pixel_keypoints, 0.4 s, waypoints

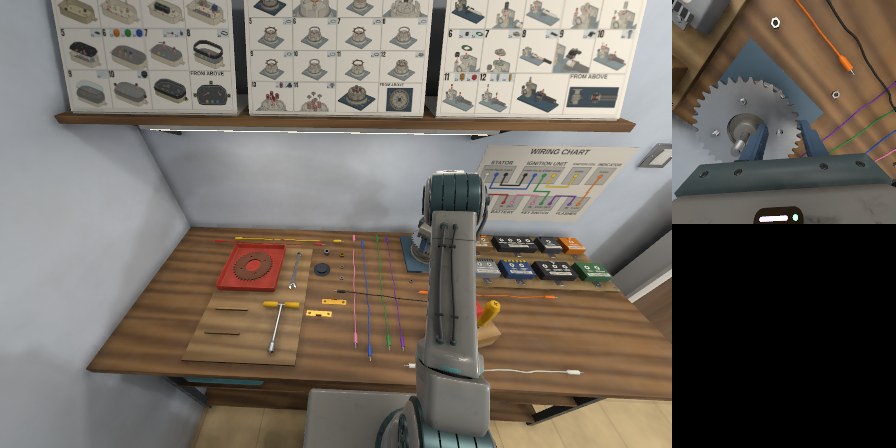R 339 84 911, 0 75 66, -69 48 -54, 46. Base. Head 2 41. Camera 760, 0 -75 -66

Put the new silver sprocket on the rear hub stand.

R596495501593524505583540496 B500500500
